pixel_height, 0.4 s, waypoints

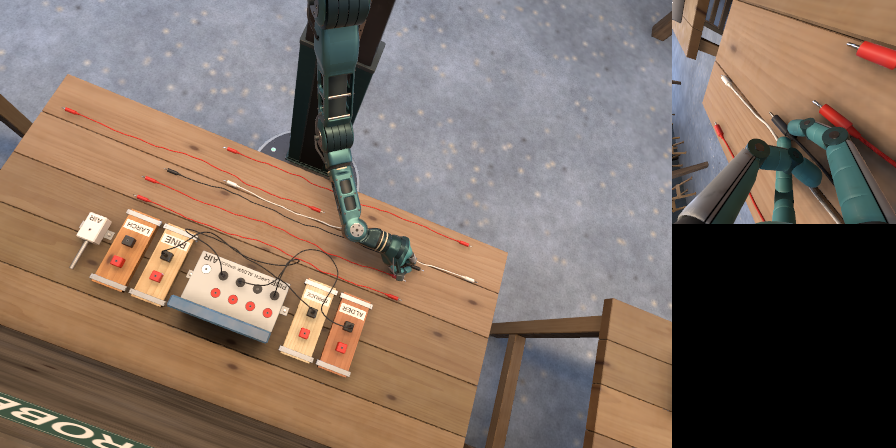R 421 1176 218, 66 71 -24, -67 70 24, 22, tips 0 29 107, 12 7 153, -13 7 152. Base. Camera 1194, 15 95 27, 99 -16 0

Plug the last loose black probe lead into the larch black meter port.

R410264014500500501478t500500499i484492491m516492491 B500500500
